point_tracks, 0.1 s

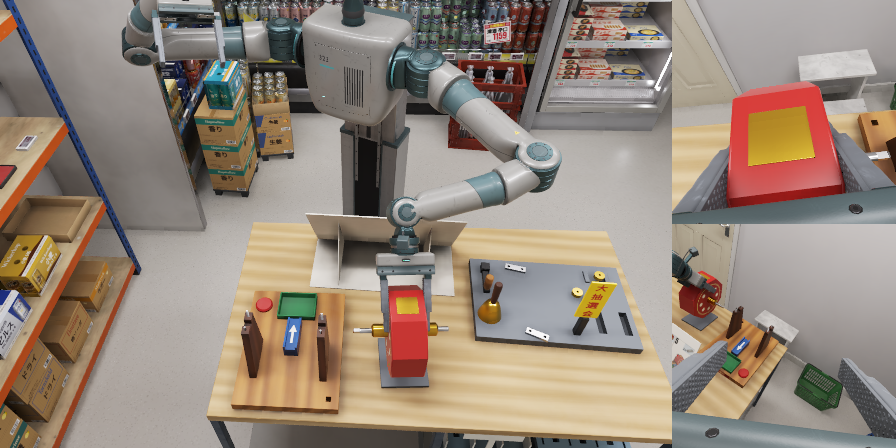R -343 -392 1233, 19 96 -22, -93 11 -35, 128. L 161 232 1172, 3 100 0, -100 3 2, 80. Base. Camera 1216, -3 -69 -72
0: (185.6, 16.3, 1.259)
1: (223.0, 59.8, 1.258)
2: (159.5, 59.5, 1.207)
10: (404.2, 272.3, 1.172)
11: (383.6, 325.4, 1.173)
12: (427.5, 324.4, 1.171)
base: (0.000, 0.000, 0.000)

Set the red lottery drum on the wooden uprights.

0: (185.6, 16.1, 1.260)
1: (223.0, 59.5, 1.259)
2: (159.5, 59.2, 1.208)
10: (395.3, 255.6, 1.120)
11: (375.5, 310.9, 1.122)
12: (416.8, 310.3, 1.120)
